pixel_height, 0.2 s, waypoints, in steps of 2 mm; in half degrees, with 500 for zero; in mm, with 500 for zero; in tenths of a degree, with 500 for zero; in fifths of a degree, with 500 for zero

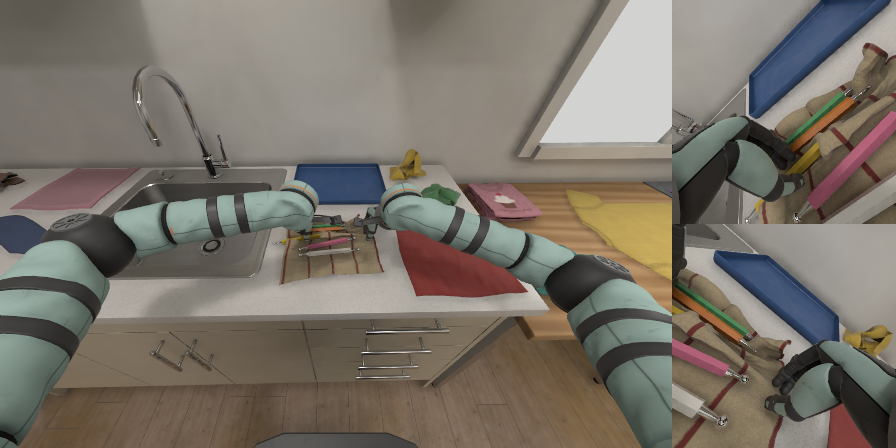R 88 438 429, -16 99 1, 0 0 100, 10, tips 13 28 105, 18 51 105, 4 51 105. L -80 431 419, 2 100 0, 21 0 -98, 15, tips 13 -25 104, 18 -53 105, 3 -53 105. Base. Head 0 35. Camera 1362, 0 68 73, 100 0 0

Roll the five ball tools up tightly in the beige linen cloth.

R367233462500500500501t500500500m501501500 L305235464500500500501t500499500i500501500m500500500 B500500500
